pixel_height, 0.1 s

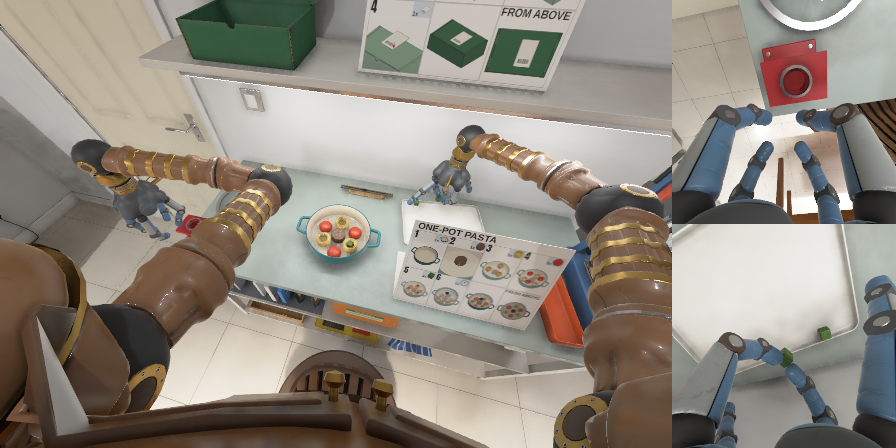R 432 739 666, 0 100 0, -25 0 97, 13, tips 0 -16 163, 135 0 167, 0 17 163, -135 0 166. L -573 647 458, 0 100 0, 93 0 36, 54, tips 0 37 179, 36 0 179, 0 -36 179, -36 0 179. Base. Camera 818, 0 81 58, 100 0 0

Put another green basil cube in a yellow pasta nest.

R431198082500489500487t500502498i500500500m500497498r500500499 L164225171500500500501t500500500i500500500m500500500r500500500 B500500500
